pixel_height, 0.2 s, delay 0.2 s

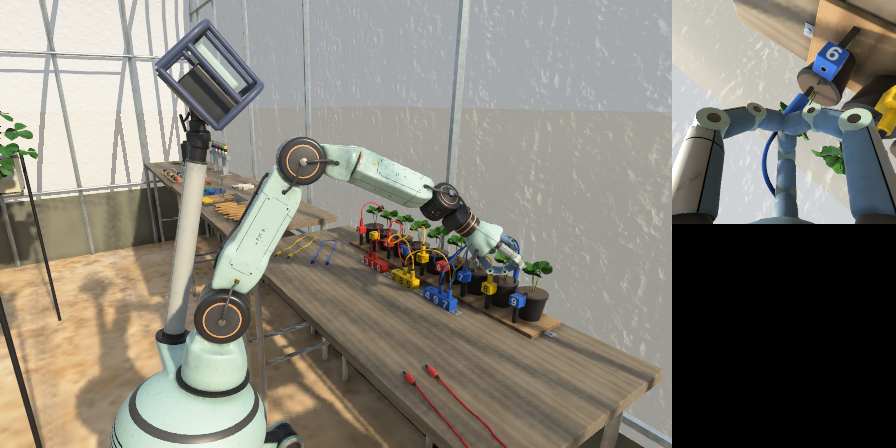R 440 394 907, 77 62 -12, -10 30 95, 0, tips 0 -7 134, 5 4 131, -7 7 134. Base. Camera 561, 0 30 96, 100 1 0

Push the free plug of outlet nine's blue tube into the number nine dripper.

R517273147501509494506t500515488i485490487m519486481 B500500500
